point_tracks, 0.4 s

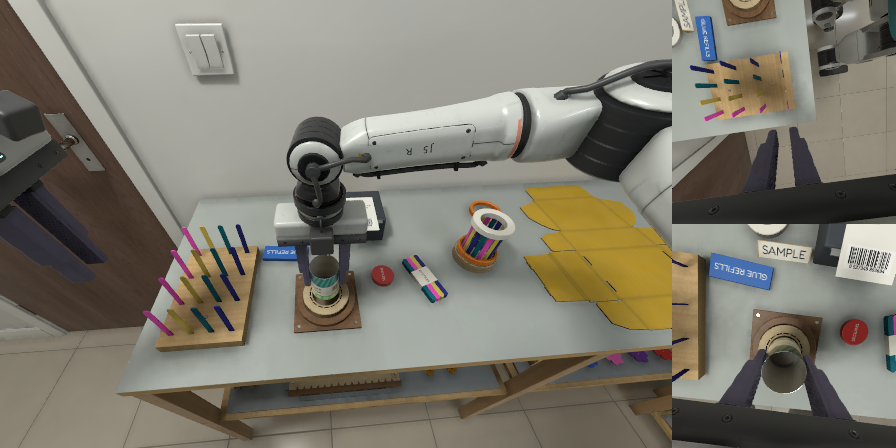R -21 98 484, 0 70 72, 100 -4 3, 53. L -321 52 334, 0 70 71, 7 71 -70, 18. Base. Camera 1322, 0 -70 -72
0: (321.2, 232.0, 0.398)
1: (304.3, 276.5, 0.482)
2: (343.3, 274.6, 0.485)
10: (-2.1, 189.1, 0.248)
11: (75.4, 275.8, 0.321)
12: (92.9, 251.8, 0.347)
base: (0.000, 0.000, 0.000)

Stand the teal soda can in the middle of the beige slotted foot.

0: (322.0, 233.8, 0.401)
1: (305.3, 277.7, 0.485)
2: (343.3, 275.9, 0.488)
10: (-1.5, 189.1, 0.248)
11: (75.8, 275.8, 0.321)
12: (93.4, 251.8, 0.347)
